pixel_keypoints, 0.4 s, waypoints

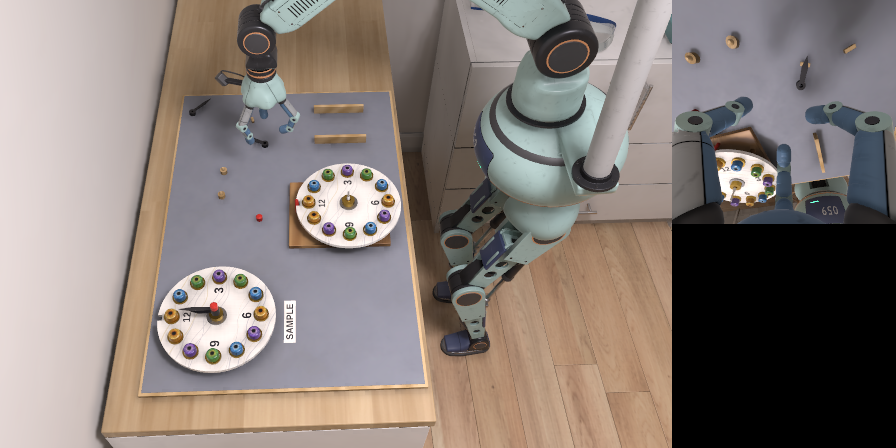R -150 -211 1427, -1 60 80, 71 -56 43, 62, tips 0 -48 147, 30 17 137, -31 18 137. Base. Camera 1126, 0 -59 -81

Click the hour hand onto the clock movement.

R422301538417368541437352530t500519486i491495496m511494496 B500500500
